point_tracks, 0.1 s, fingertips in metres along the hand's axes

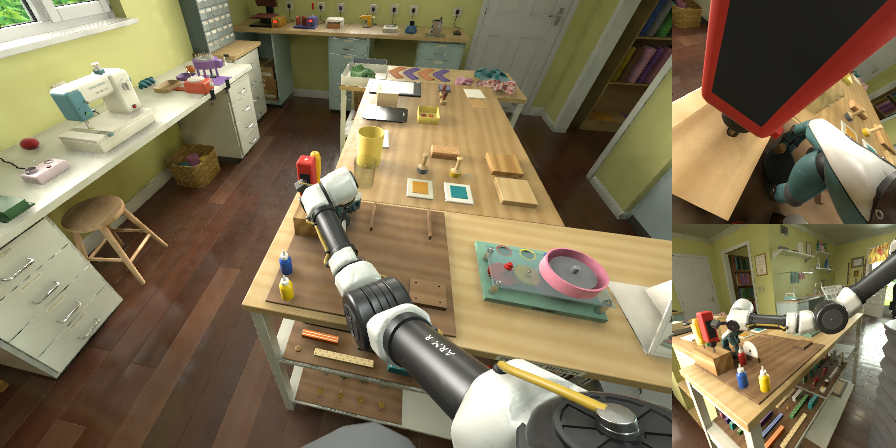R 15 -17 879, 0 73 69, 19 -67 71, 52, tips 15 10 125, 24 78 126, 6 78 125, -10 40 65, -21 39 59. Base. Head -23 42. Camera 617, 0 -73 -69
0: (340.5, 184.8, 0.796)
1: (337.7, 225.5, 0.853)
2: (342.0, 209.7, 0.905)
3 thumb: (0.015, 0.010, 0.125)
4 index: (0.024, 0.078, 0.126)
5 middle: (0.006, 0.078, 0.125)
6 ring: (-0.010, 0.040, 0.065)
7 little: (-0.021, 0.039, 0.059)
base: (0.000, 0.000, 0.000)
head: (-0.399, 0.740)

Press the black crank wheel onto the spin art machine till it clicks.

0: (340.5, 184.9, 0.797)
1: (338.2, 223.6, 0.859)
2: (341.5, 211.4, 0.899)
3 thumb: (0.017, 0.043, 0.118)
4 index: (0.023, 0.063, 0.123)
5 middle: (0.005, 0.062, 0.121)
6 ring: (-0.010, 0.040, 0.063)
7 little: (-0.020, 0.039, 0.056)
